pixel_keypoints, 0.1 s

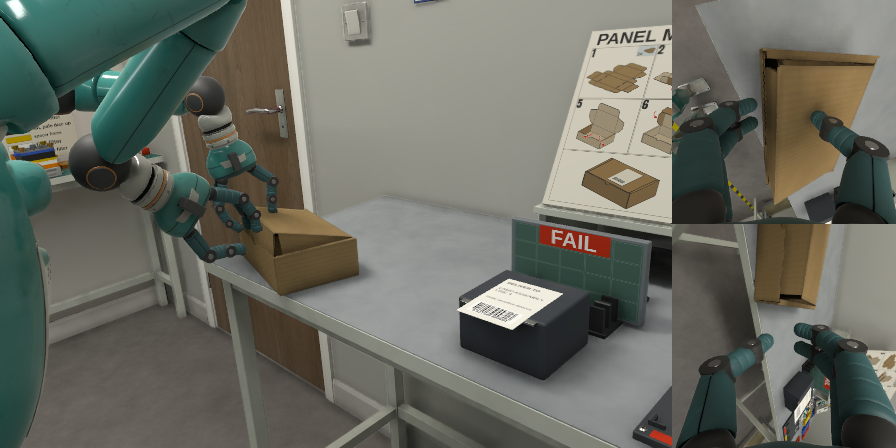R -140 17 832, 63 40 66, 41 -90 14, 22, tips 0 -20 145, 12 19 147, -12 19 147. L -158 -17 1053, 31 87 38, 86 -43 29, 59, tips 0 39 144, 12 -37 147, -12 -37 146. Base. Camera 1192, -9 -95 -31

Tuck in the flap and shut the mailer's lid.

R342465501401536500414495501t500500500i500501501m500500500 L394402502437475503393503498t500512500i500494500m500495500
